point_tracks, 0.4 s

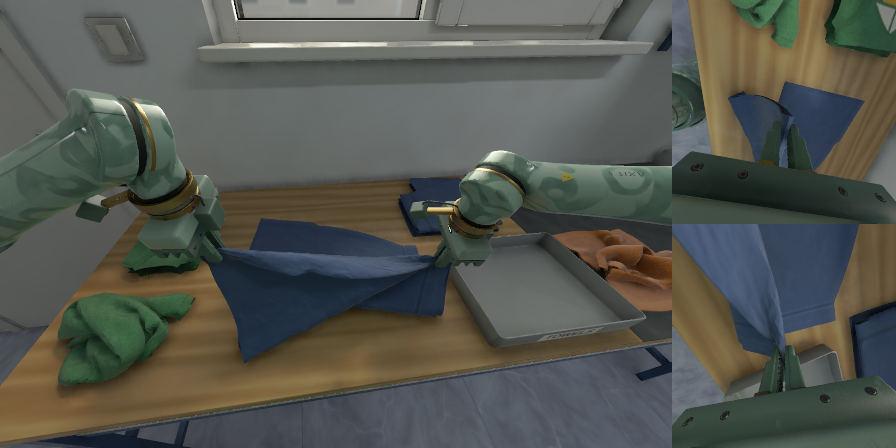R 222 74 479, -1 62 79, 0 -79 62, 5. L -205 46 385, 0 61 79, -1 -79 61, 11. Base. Head 0 42. Camera 491, 0 -74 -67
0: (466.4, 223.1, 0.384)
1: (441.6, 263.5, 0.471)
2: (438.2, 252.9, 0.487)
10: (174.6, 201.2, 0.290)
11: (217.1, 242.2, 0.395)
12: (211.4, 257.7, 0.376)
base: (0.000, 0.000, 0.000)
head: (0.000, 0.733)

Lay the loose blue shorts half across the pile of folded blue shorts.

0: (466.8, 223.3, 0.383)
1: (441.5, 262.4, 0.472)
2: (438.8, 254.0, 0.484)
10: (174.0, 201.3, 0.289)
11: (216.4, 243.4, 0.392)
12: (211.5, 256.7, 0.376)
base: (0.020, 0.002, -0.014)
